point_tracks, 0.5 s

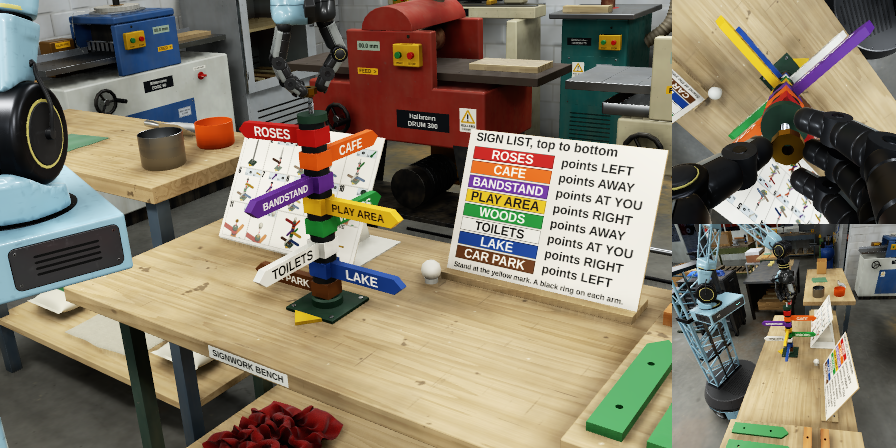R -48 -257 1419, 8 93 36, -99 11 -8, 25, tips 0 -22 175, 30 17 177, 0 26 179, -30 18 177. Base. Camera 711, -7 -93 -36
0: (302.3, 12.7, 1.375)
1: (320.8, 79.5, 1.421)
2: (296.1, 82.0, 1.417)
3: (0.000, -0.022, 0.175)
4: (0.030, 0.017, 0.177)
5: (0.000, 0.026, 0.179)
6: (-0.030, 0.018, 0.177)
base: (0.000, 0.000, 0.000)

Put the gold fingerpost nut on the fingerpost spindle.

0: (302.9, 15.0, 1.377)
1: (317.3, 82.1, 1.421)
2: (300.9, 83.7, 1.419)
3: (0.000, -0.016, 0.174)
5: (0.000, 0.018, 0.177)
